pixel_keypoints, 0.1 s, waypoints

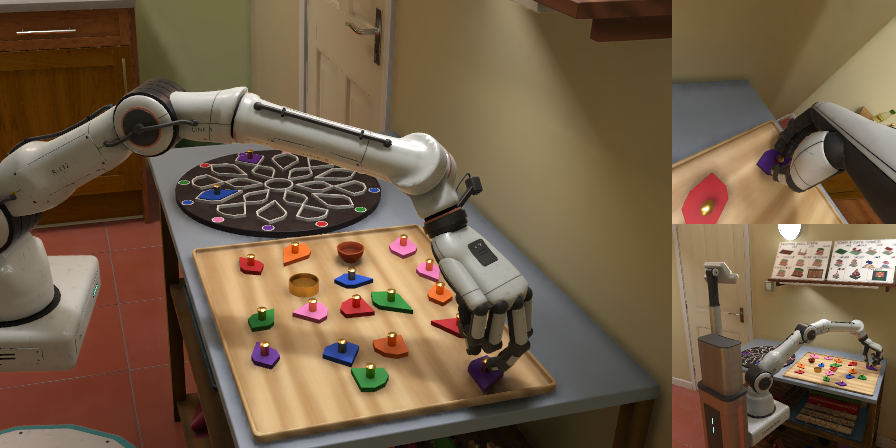R 225 188 1333, -3 90 44, 70 33 -64, 23, tips 22 44 177, 34 90 178, 9 88 178, -14 57 94, -30 55 84. Base. Camera 789, 2 -90 -43

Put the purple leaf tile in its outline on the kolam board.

R657587501639683500660699503t500503500i500497500m500496500r500500500l500500500 B500500500
